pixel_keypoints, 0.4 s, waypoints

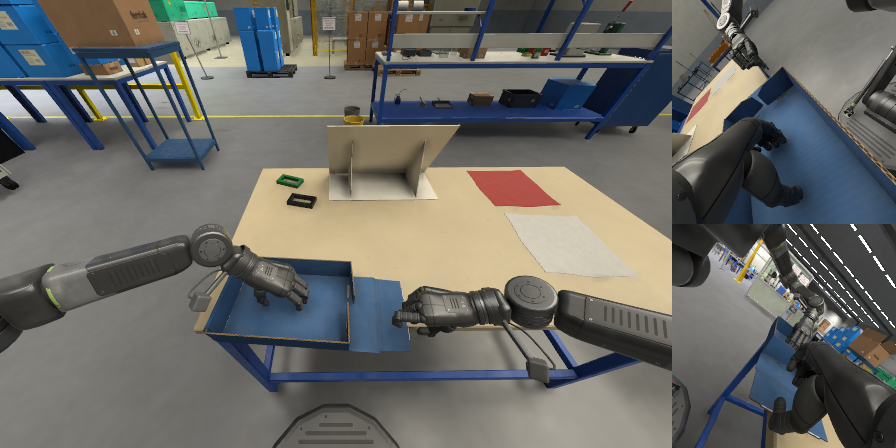R 150 223 476, -47 60 65, -88 -39 -28, 26, tips 16 19 106, 16 75 107, 6 44 75, -10 40 66, -21 39 60. L -130 193 542, 1 71 70, -100 -5 7, 68, tips 14 -5 124, 21 -88 125, 4 -89 125, -12 -91 122, -27 -90 109. Base. Head 0 39. Camera 533, 0 -72 -70

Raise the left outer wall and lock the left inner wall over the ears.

R613627507578662506559652502t500500500i500500500m500500500r500500500l500500500 L435582513427619510464624509t501501500i500498500m500499500r500500500l499498499 B500500500
